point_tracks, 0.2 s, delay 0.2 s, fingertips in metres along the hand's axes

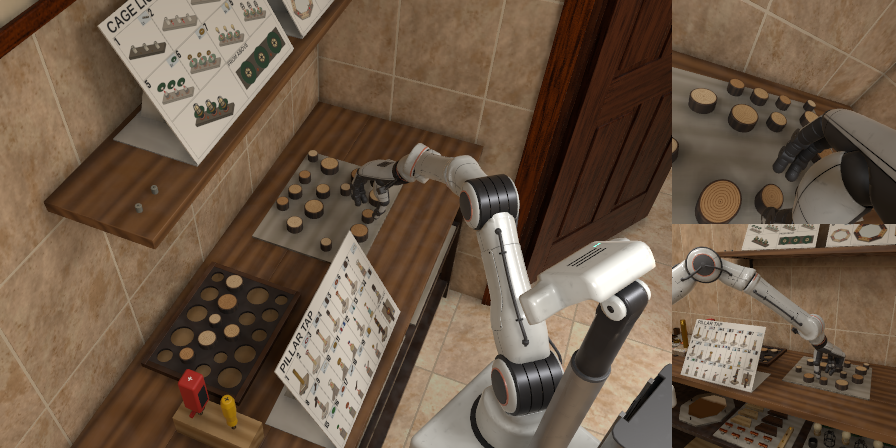R 95 -51 2017, -11 69 71, -60 -62 51, 46, tips 21 33 177, 34 100 178, 9 100 178, -14 57 94, -30 55 85. Base. Camera 1523, 1 -67 -74
0: (373.8, 174.5, 1.932)
1: (374.9, 212.1, 2.001)
2: (360.8, 198.4, 2.034)
3 thumb: (0.021, 0.033, 0.177)
4 index: (0.034, 0.100, 0.178)
5 middle: (0.009, 0.100, 0.178)
6 ring: (-0.014, 0.057, 0.094)
7 little: (-0.030, 0.055, 0.085)
base: (0.000, 0.000, 0.000)

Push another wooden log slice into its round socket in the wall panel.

0: (373.5, 177.3, 1.939)
1: (373.9, 213.9, 2.009)
2: (361.3, 201.6, 2.039)
3 thumb: (0.021, 0.039, 0.177)
4 index: (0.034, 0.095, 0.178)
5 middle: (0.009, 0.095, 0.178)
7 little: (-0.030, 0.056, 0.085)
